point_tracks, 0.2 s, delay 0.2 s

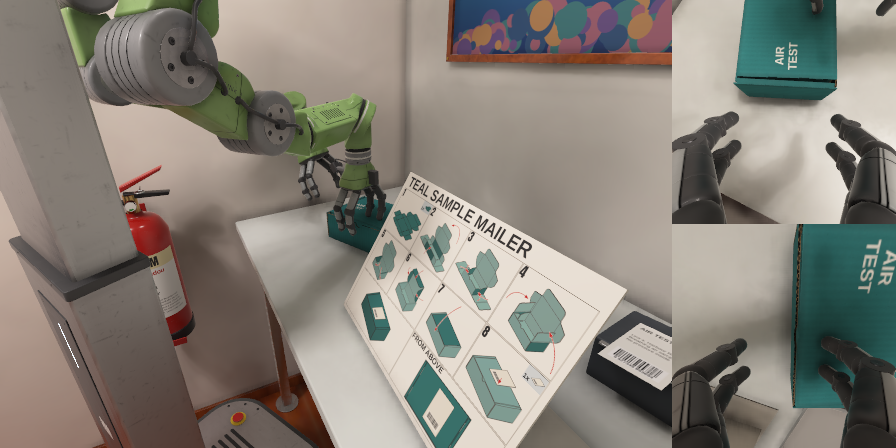R 61 -8 949, 7 90 42, 69 -35 63, 82, tips 18 -49 146, 18 50 146, -18 49 146, -18 -50 147. L -25 -105 1141, 40 91 8, -69 35 -63, 103, tips 18 60 147, 18 -59 147, -18 -60 147, -18 60 147. Base. Camera 490, -7 -91 -42
0: (358.0, 172.7, 0.898)
1: (346.0, 226.9, 0.916)
2: (373.2, 212.7, 0.981)
3: (0.018, -0.049, 0.146)
4: (0.018, 0.050, 0.146)
5: (-0.018, 0.049, 0.146)
6: (-0.018, -0.050, 0.147)
10: (310.2, 149.4, 1.131)
11: (311.4, 193.7, 1.102)
12: (340.6, 181.3, 1.180)
13: (0.018, 0.060, 0.147)
14: (0.018, -0.059, 0.147)
15: (-0.018, -0.060, 0.147)
16: (-0.018, 0.060, 0.147)
base: (0.000, 0.000, 0.000)

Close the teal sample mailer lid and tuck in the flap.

0: (358.0, 179.1, 0.903)
1: (346.1, 232.8, 0.922)
2: (372.8, 218.5, 0.986)
4: (0.018, 0.048, 0.147)
5: (-0.018, 0.048, 0.146)
6: (-0.018, -0.049, 0.147)
10: (308.1, 142.5, 1.128)
11: (306.6, 187.6, 1.107)
12: (336.3, 175.8, 1.186)
13: (0.018, 0.060, 0.146)
14: (0.018, -0.060, 0.147)
